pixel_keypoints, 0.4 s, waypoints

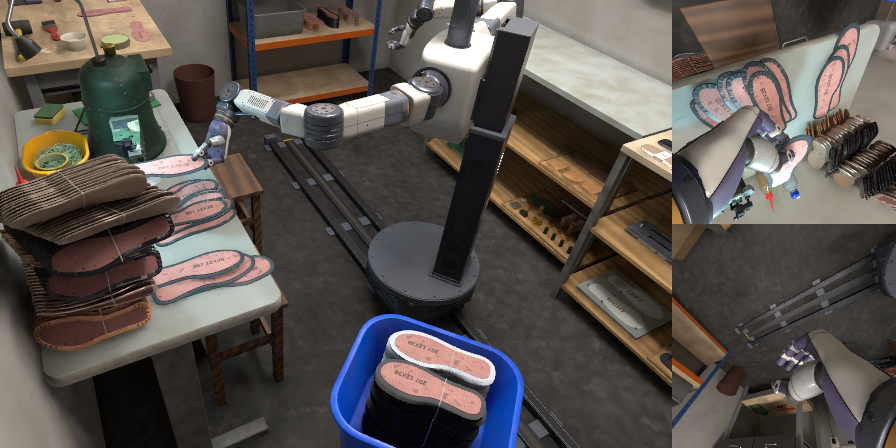R 241 -806 2221, -73 -20 65, 18 86 47, 21, tips 15 28 124, 21 65 126, 4 65 126, -13 65 122, -27 67 109. L -371 -167 1370, -55 50 -66, -5 -82 -58, 0, tips 15 -36 124, 21 -51 126, 4 -50 125, -12 -48 122, -28 -49 109. Base. Camera 1706, 6 -76 -65

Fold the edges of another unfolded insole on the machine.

R577219500554211498555230501t500500500i500501500m499500499r500500500l500500500 L393379499360400499362410499t501486495i500508497m500502499r500502499l500500500 B500500500
